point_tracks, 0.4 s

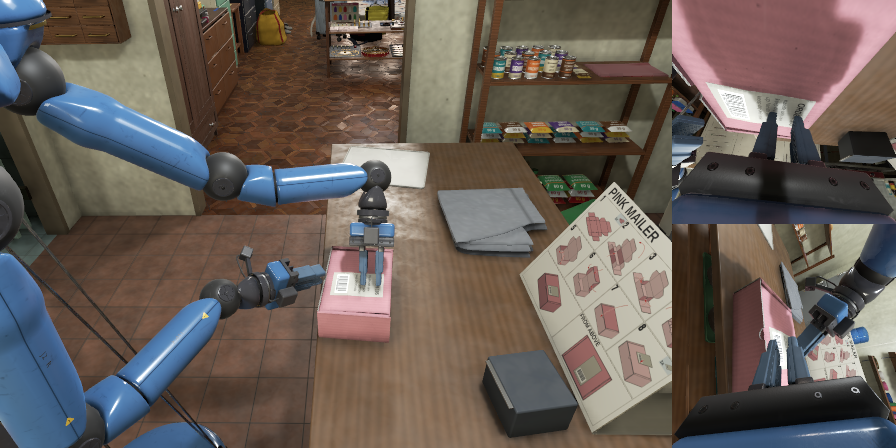R -43 110 1015, 78 -13 61, 31 -76 -57, 14. L 76 121 1025, -3 100 0, 99 3 -13, 22. Base. Camera 1571, -2 -83 -56
0: (267.0, 286.1, 0.942)
1: (313.0, 279.5, 1.025)
2: (317.5, 268.4, 1.005)
10: (371.6, 223.4, 1.025)
11: (379.6, 278.8, 1.022)
12: (360.4, 277.9, 1.028)
base: (0.000, 0.000, 0.000)

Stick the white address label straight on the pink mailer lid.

0: (254.2, 289.4, 0.885)
1: (303.9, 282.1, 0.968)
2: (308.5, 270.4, 0.949)
10: (353.6, 217.5, 1.022)
11: (361.6, 273.0, 1.020)
12: (342.4, 272.2, 1.025)
